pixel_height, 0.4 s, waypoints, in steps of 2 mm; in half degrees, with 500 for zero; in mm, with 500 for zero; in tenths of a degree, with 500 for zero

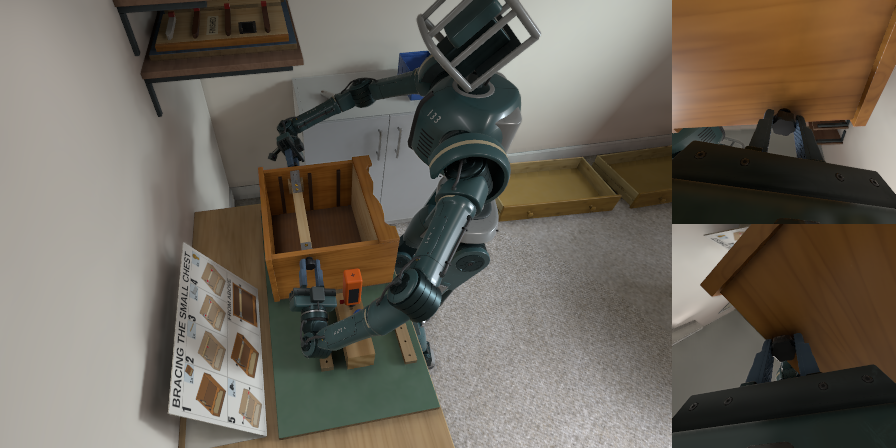R -140 871 1028, 17 0 -98, 42 90 8, 29. L -70 871 636, -11 -23 97, -93 -33 -18, 29. Base. Camera 1850, 0 75 67, 100 0 0

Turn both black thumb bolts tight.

R293167489514501419498 L309264489484500581498 B500500500
